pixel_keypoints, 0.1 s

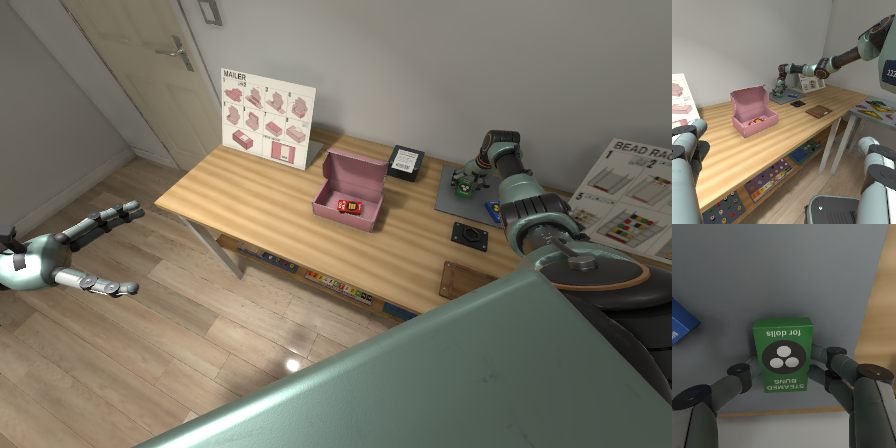R 485 -142 873, 10 36 93, -91 -34 23, 43, tips 0 -30 144, 12 30 146, -12 30 146. L -344 35 397, 89 -21 40, 41 75 -53, 126, tips 0 84 140, 12 -83 141, -12 -83 141. Base. Head -22 55. Camera 671, 0 -57 -82

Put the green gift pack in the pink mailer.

R648401450637436458624429454t500524492i500480495m500478494 L200558499296585499300483499i500500500m500499500 B500500500 E501500
